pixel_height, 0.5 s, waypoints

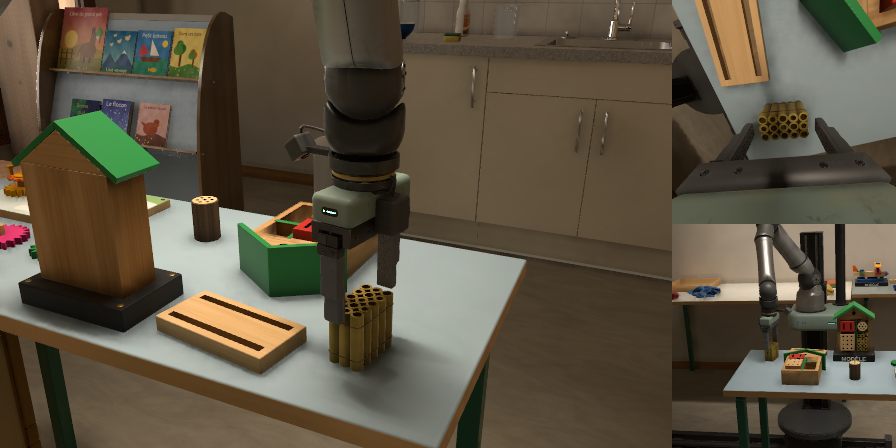R 27 303 591, 0 100 0, 59 0 81, 87. Camera 376, 0 36 93, 100 0 0

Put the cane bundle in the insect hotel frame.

R361298065500500500500
